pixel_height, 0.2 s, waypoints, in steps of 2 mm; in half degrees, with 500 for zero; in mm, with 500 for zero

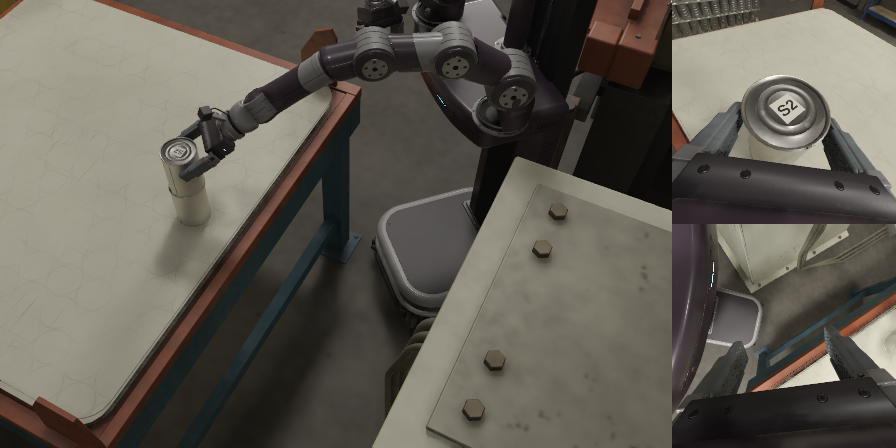R 89 1155 1318, 6 91 -40, -74 -23 -63, 94. L -363 1263 1109, -83 51 -23, -27 0 96, 94. Camera 2244, -1 81 59, 100 1 0

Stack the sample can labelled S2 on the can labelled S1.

R380056544500500500500 L194149501500500499500
